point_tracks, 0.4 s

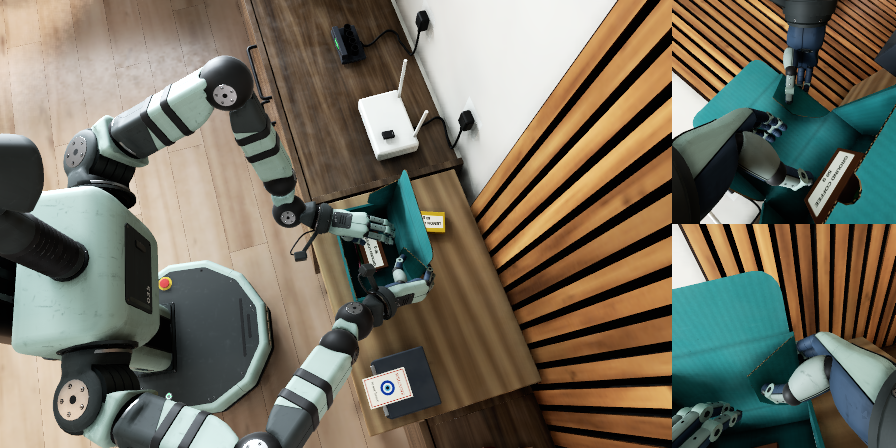R 162 77 1014, 19 -63 75, 97 21 -7, 27, tips 12 15 105, 17 56 105, 4 54 105, -10 64 102. L 87 37 1078, 65 35 67, -74 9 67, 66, tips 12 0 104, 18 -78 105, 4 -78 105, -10 -79 103. Base. Camera 1135, 0 -33 -94
0: (409.7, 304.8, 0.923)
1: (402.7, 258.1, 1.015)
2: (425.5, 263.1, 1.012)
3: (0.012, 0.015, 0.105)
4: (0.017, 0.056, 0.105)
5: (0.004, 0.054, 0.105)
6: (-0.010, 0.064, 0.102)
10: (339.1, 220.5, 0.997)
11: (359.6, 241.2, 1.106)
12: (390.7, 238.4, 1.049)
13: (0.012, 0.000, 0.104)
14: (0.018, -0.078, 0.105)
15: (0.004, -0.078, 0.105)
16: (-0.010, -0.079, 0.103)
base: (0.000, 0.000, 0.000)

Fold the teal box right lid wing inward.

0: (409.3, 303.6, 0.924)
1: (409.0, 258.4, 1.014)
2: (418.6, 260.5, 1.013)
3: (0.015, 0.045, 0.096)
4: (0.017, 0.040, 0.100)
5: (0.004, 0.048, 0.102)
6: (-0.010, 0.058, 0.101)
10: (330.8, 215.3, 0.920)
11: (347.9, 237.3, 1.034)
12: (381.9, 233.9, 0.987)
13: (0.012, -0.002, 0.104)
14: (0.018, -0.076, 0.105)
15: (0.004, -0.076, 0.105)
16: (-0.010, -0.077, 0.103)
